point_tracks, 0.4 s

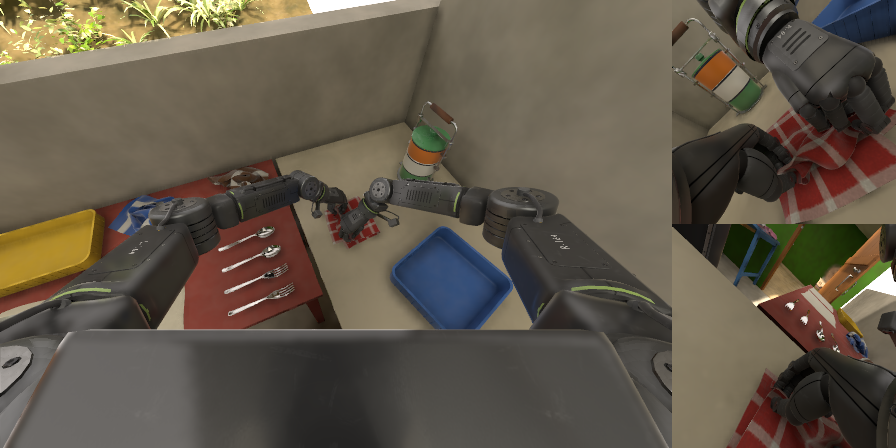R 50 42 734, -1 50 86, -92 34 -21, 5, tips 14 32 103, 19 50 104, 5 49 104, -8 35 50, -18 34 46. L 4 -43 778, 0 50 87, -91 35 -20, 3, tips 13 -34 103, 19 -50 104, 5 -49 104, -8 -35 49, -18 -34 45. Base. Head 0 60. Camera 1471, 0 -50 -87
0: (353.0, 216.4, 0.631)
1: (353.6, 234.4, 0.737)
2: (346.8, 237.1, 0.732)
3: (0.014, 0.032, 0.103)
4: (0.019, 0.050, 0.104)
5: (0.005, 0.049, 0.104)
6: (-0.008, 0.035, 0.050)
7: (-0.018, 0.034, 0.046)
10: (336.2, 188.7, 0.674)
11: (333.1, 211.7, 0.776)
12: (339.2, 209.4, 0.781)
13: (0.013, -0.034, 0.103)
14: (0.019, -0.050, 0.104)
15: (0.005, -0.049, 0.104)
16: (-0.008, -0.035, 0.049)
17: (-0.018, -0.034, 0.045)
base: (0.000, 0.000, 0.000)
head: (0.000, 1.046)

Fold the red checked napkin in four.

0: (350.7, 217.6, 0.631)
1: (355.6, 233.9, 0.740)
2: (340.8, 239.7, 0.729)
3: (0.012, 0.015, 0.105)
4: (0.020, 0.061, 0.105)
5: (0.005, 0.062, 0.106)
6: (-0.008, 0.034, 0.055)
7: (-0.018, 0.033, 0.049)
10: (334.0, 189.5, 0.674)
11: (328.1, 213.6, 0.773)
12: (340.4, 209.0, 0.783)
13: (0.012, -0.020, 0.104)
14: (0.020, -0.059, 0.105)
15: (0.005, -0.059, 0.105)
16: (-0.008, -0.034, 0.055)
17: (-0.017, -0.033, 0.049)
base: (0.000, 0.000, 0.001)
head: (0.002, 1.046)
